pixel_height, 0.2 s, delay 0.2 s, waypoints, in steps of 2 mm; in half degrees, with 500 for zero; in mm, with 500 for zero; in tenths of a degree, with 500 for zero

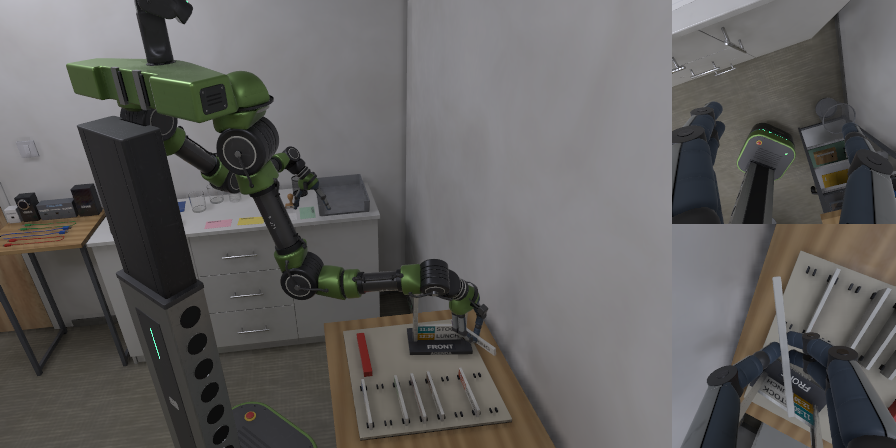R 320 901 998, 26 96 -11, -82 16 -54, 3, tips 0 -10 145, 12 10 146, -12 9 146. L -158 898 1842, 5 100 5, 95 -3 -30, 126, tips 0 75 145, 12 -74 147, -12 -74 147. Base. Camera 1870, -3 47 88, 100 6 0

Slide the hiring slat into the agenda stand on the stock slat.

R448280532478412502497t500514494i500489496m500489495 L311205486500500500500 B499500500
